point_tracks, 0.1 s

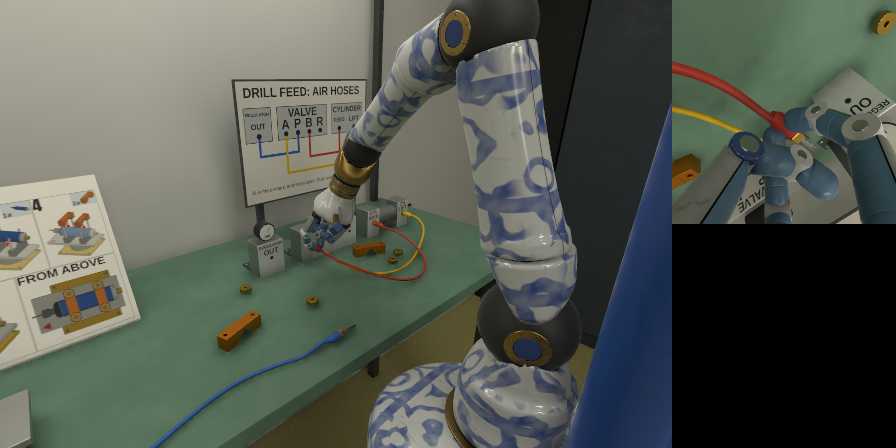R -43 50 804, -37 78 50, -81 -54 24, 17, tips 0 28 101, 8 4 141, -13 -2 142. Base. Camera 1277, -1 -93 -36
0: (335.7, 202.0, 0.744)
1: (322.4, 250.1, 0.800)
2: (309.1, 240.8, 0.809)
3: (0.000, 0.028, 0.101)
4: (0.008, 0.004, 0.141)
5: (-0.013, -0.002, 0.142)
base: (0.000, 0.000, 0.000)

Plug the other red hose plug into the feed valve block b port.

0: (354.5, 185.2, 0.742)
1: (341.5, 233.2, 0.804)
2: (330.3, 223.6, 0.818)
3: (0.000, 0.028, 0.102)
4: (-0.012, -0.001, 0.128)
5: (0.008, -0.004, 0.130)
